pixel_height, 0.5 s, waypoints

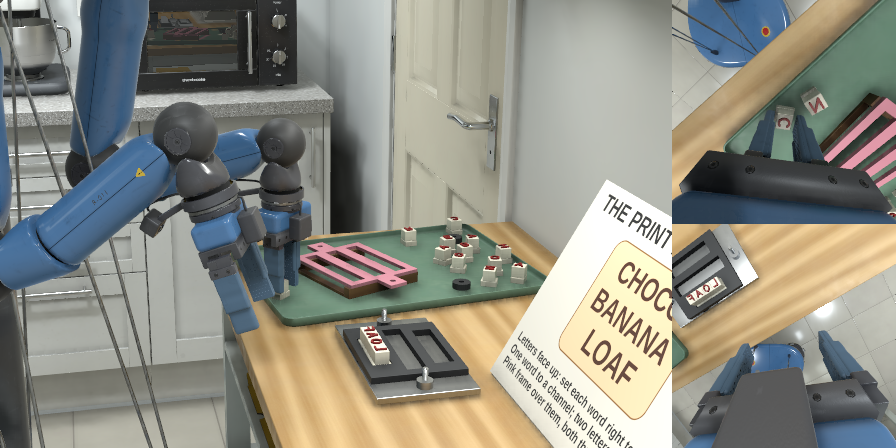R -99 512 1263, 34 94 -4, -12 0 -99, 94. L -83 628 1653, 0 100 0, 56 0 83, 28. Base. Camera 661, 0 31 95, 100 0 0

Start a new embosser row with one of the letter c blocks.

R252304149 L281280031500500500472 B500500500
